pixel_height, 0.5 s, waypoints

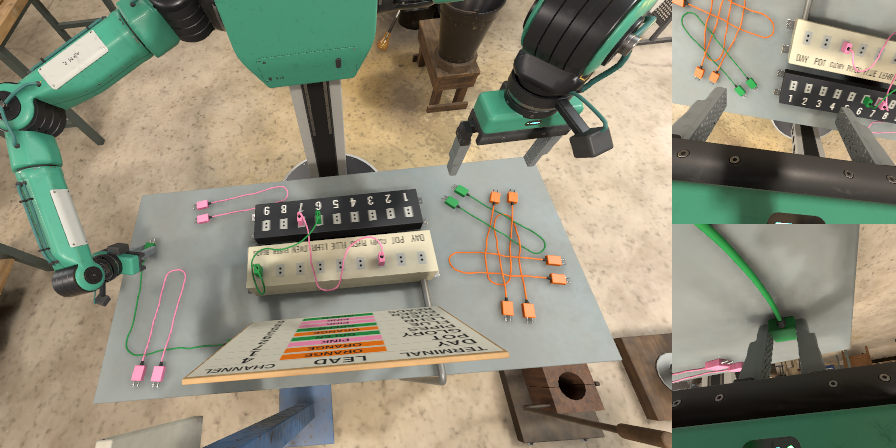R -604 800 326, 8 77 63, -99 -1 14, 24. L 214 402 295, 0 100 0, -100 0 -9, 110. Camera 818, -6 90 44, 100 7 0

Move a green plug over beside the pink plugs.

R145249019500500500514 L492161416500500500500
